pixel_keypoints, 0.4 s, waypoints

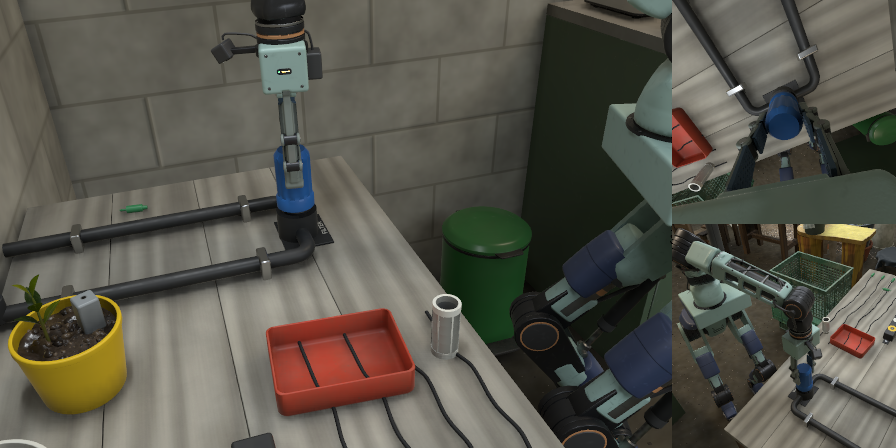R -64 -87 892, 5 86 51, -11 -50 86, 52. Base. Camera 497, -5 -86 -51

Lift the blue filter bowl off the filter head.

R449288499461420505452395494
